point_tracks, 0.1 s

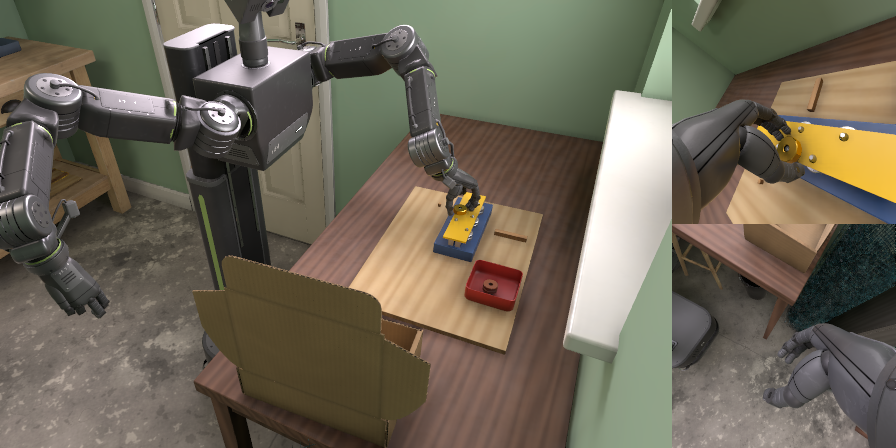R -442 130 894, -30 44 85, 75 65 -7, 43, tips 13 11 104, 20 67 105, 5 67 105, -8 34 56, -18 33 50. L 295 -37 1194, 3 81 59, -92 26 -30, 40, tips 13 -12 105, 20 -66 105, 5 -65 106, -8 -34 55, -18 -33 50. Base. Camera 770, -3 -80 -60
0: (76.6, 272.0, 0.792)
1: (73.0, 284.4, 0.896)
2: (98.6, 308.1, 0.891)
3: (0.013, 0.011, 0.104)
4: (0.020, 0.067, 0.105)
5: (0.005, 0.067, 0.105)
6: (-0.008, 0.034, 0.056)
7: (-0.018, 0.033, 0.050)
10: (465.8, 162.9, 1.123)
11: (448.7, 210.5, 1.185)
12: (470.2, 204.2, 1.203)
13: (0.013, -0.012, 0.105)
14: (0.020, -0.066, 0.105)
15: (0.005, -0.065, 0.106)
16: (-0.008, -0.034, 0.055)
17: (-0.018, -0.033, 0.050)
base: (0.000, 0.000, 0.000)

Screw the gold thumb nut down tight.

0: (76.5, 271.4, 0.792)
1: (73.0, 283.8, 0.896)
2: (98.7, 307.6, 0.892)
4: (0.020, 0.068, 0.105)
7: (-0.018, 0.033, 0.051)
10: (465.6, 163.5, 1.122)
11: (448.4, 210.7, 1.185)
12: (469.6, 204.4, 1.203)
13: (0.012, -0.013, 0.104)
14: (0.020, -0.065, 0.105)
15: (0.005, -0.065, 0.105)
16: (-0.009, -0.034, 0.055)
